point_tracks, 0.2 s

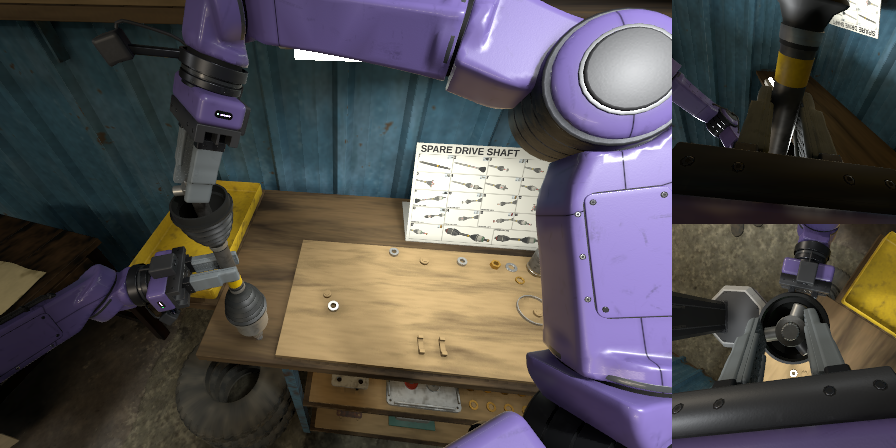R -186 -53 387, -37 82 43, -59 -57 57, 39. L -184 74 525, 97 -18 17, -25 -69 68, 25. Base. Head -23 45. Camera 713, 0 -71 -71
0: (209.0, 87.8, 0.336)
1: (198.6, 194.0, 0.370)
2: (184.2, 171.5, 0.404)
10: (156.6, 280.3, 0.505)
11: (229.6, 255.7, 0.540)
12: (229.9, 275.8, 0.510)
base: (0.000, 0.000, 0.000)
head: (-0.409, 0.785)

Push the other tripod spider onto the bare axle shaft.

0: (209.3, 87.5, 0.336)
1: (197.6, 191.5, 0.374)
2: (185.5, 172.7, 0.402)
10: (156.5, 280.1, 0.505)
11: (229.5, 257.6, 0.536)
12: (229.7, 273.1, 0.513)
head: (-0.407, 0.785)
